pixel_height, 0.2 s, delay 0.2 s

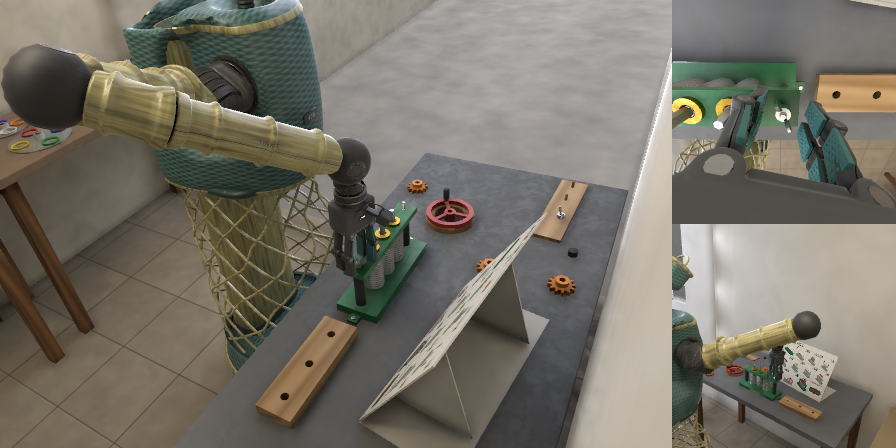R -27 709 842, 0 100 0, -73 0 -68, 48. Base. Camera 862, -6 59 81, 100 10 0

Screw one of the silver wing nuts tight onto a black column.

R355257154500499500460 B500500500
